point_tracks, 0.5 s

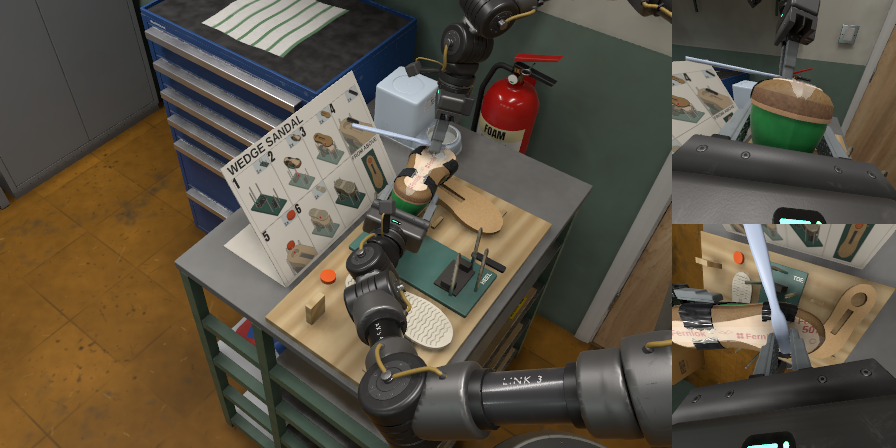R 202 -162 1263, -19 82 55, 14 -53 84, 17. L 150 -61 1206, 42 -68 60, 90 40 -17, 74. Base. Camera 1096, 0 -67 -74
0: (452.1, 87.0, 1.198)
1: (434.9, 146.5, 1.248)
2: (435.0, 138.8, 1.279)
10: (390.0, 234.5, 1.134)
11: (435.3, 201.1, 1.198)
12: (390.3, 182.1, 1.215)
base: (0.000, 0.000, 0.000)

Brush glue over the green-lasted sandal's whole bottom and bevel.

0: (443.7, 93.0, 1.166)
1: (426.6, 152.0, 1.223)
2: (426.7, 147.6, 1.240)
10: (390.4, 234.0, 1.134)
11: (433.8, 199.1, 1.197)
12: (393.0, 181.9, 1.212)
